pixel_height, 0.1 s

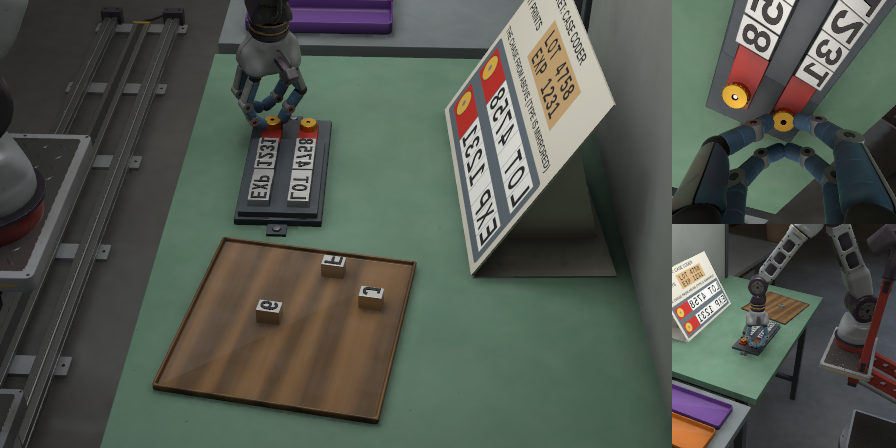R -112 885 1459, -6 99 12, -88 0 -47, 18, tips 18 -17 146, 18 17 146, -18 6 142, -18 -6 142. Camera 927, 0 60 80, 100 1 0

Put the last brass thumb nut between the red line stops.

R266111042500498500486t500513495i499482493m500492496r500508496
